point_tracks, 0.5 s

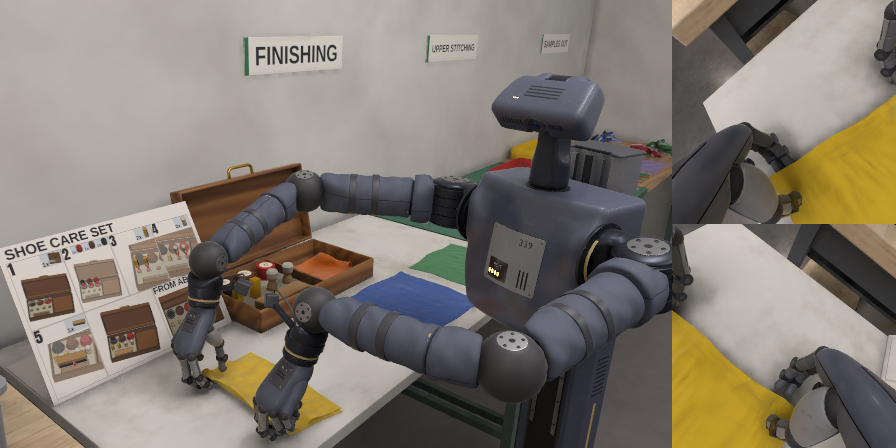R -236 289 1157, 27 82 50, -56 55 -61, 28, tips 15 25 124, 23 69 125, 7 68 125, -10 40 66, -22 39 60. L -89 337 1033, 15 78 60, 71 -50 48, 28, tips 15 -25 125, 24 -68 125, 6 -68 125, -10 -40 66, -21 -39 60. Base. Camera 680, 3 -94 -33
0: (188.6, 327.0, 1.097)
1: (221.3, 364.1, 1.172)
2: (204.1, 381.8, 1.142)
3: (0.015, 0.025, 0.124)
4: (0.023, 0.069, 0.125)
5: (0.007, 0.068, 0.125)
6: (-0.010, 0.040, 0.066)
7: (-0.022, 0.039, 0.060)
10: (268.5, 374.6, 0.960)
11: (293.8, 409.5, 1.044)
12: (272.6, 428.0, 1.021)
13: (0.015, -0.025, 0.125)
14: (0.024, -0.068, 0.125)
15: (0.006, -0.068, 0.125)
16: (-0.010, -0.040, 0.066)
17: (-0.021, -0.039, 0.060)
base: (0.000, 0.000, 0.000)

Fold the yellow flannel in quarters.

0: (187.3, 324.9, 1.094)
1: (220.3, 362.1, 1.169)
2: (202.9, 380.1, 1.139)
3: (0.015, 0.025, 0.125)
5: (0.006, 0.069, 0.125)
7: (-0.021, 0.039, 0.060)
10: (267.6, 373.0, 0.958)
11: (293.5, 407.5, 1.042)
12: (271.4, 426.9, 1.018)
14: (0.024, -0.069, 0.125)
15: (0.006, -0.071, 0.126)
